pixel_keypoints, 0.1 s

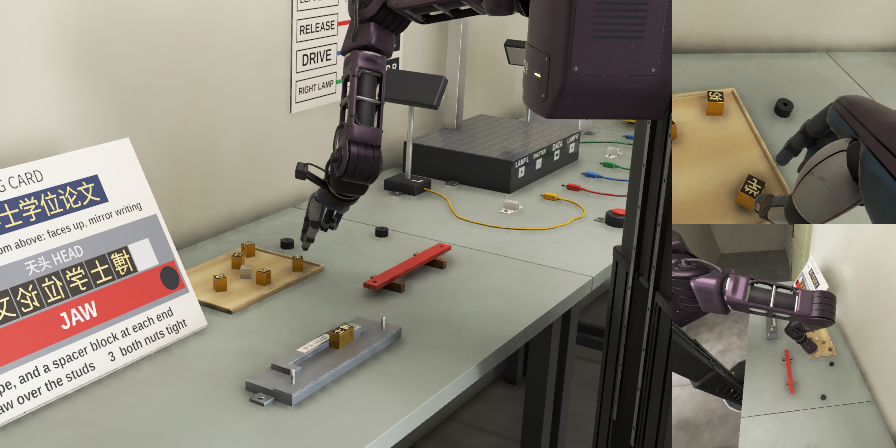R -51 27 1813, -37 89 26, -9 -31 95, 15, tips 12 20 104, 13 59 106, 5 37 62, -9 34 55, -18 33 50. Base. Camera 1448, 3 -95 -31

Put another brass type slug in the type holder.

R493432501467532502466523499t500500500i500500500m500499499l500500500 B500500500
